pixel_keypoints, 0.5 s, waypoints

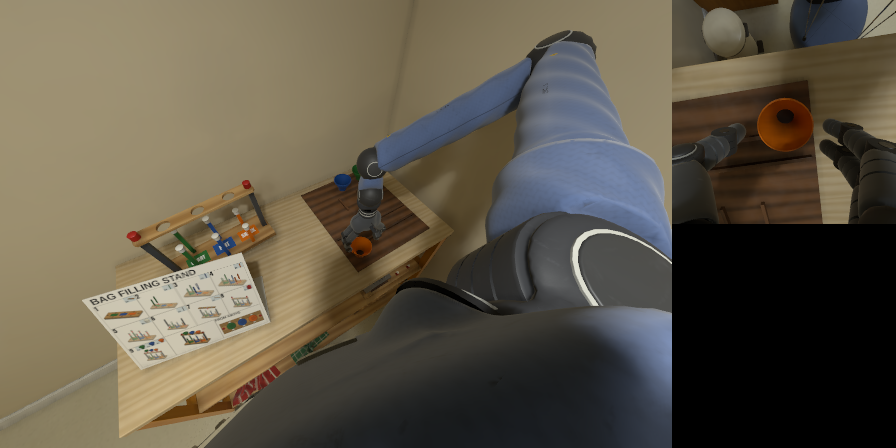R 106 67 893, 1 60 80, -94 27 -19, 100, tips 0 -62 176, 15 60 178, -15 60 178. Base. Head -31 53. Camera 869, 0 -60 -80

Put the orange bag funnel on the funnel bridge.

R527503532539522529510536527t500500500i500500500m500500500
